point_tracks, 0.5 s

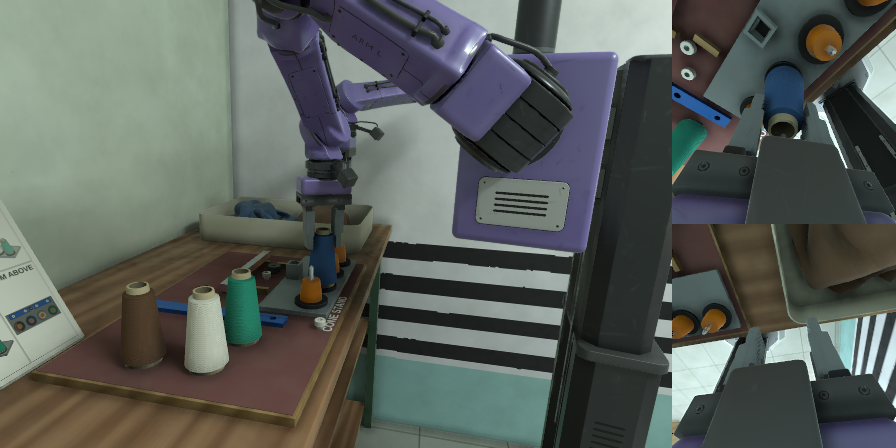R 16 -100 1083, -3 97 23, 21 -22 95, 50. L -25 32 809, -3 97 23, 95 -4 30, 43. Base. Camera 341, 3 -97 -23
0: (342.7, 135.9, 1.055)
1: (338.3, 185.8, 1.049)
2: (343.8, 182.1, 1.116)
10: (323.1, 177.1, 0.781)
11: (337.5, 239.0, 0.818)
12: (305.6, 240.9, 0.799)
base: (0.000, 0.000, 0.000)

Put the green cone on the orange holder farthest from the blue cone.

0: (351.2, 117.4, 1.103)
1: (347.1, 165.0, 1.098)
2: (351.9, 162.6, 1.164)
10: (319.5, 150.2, 0.758)
11: (338.3, 214.9, 0.798)
12: (297.6, 216.6, 0.774)
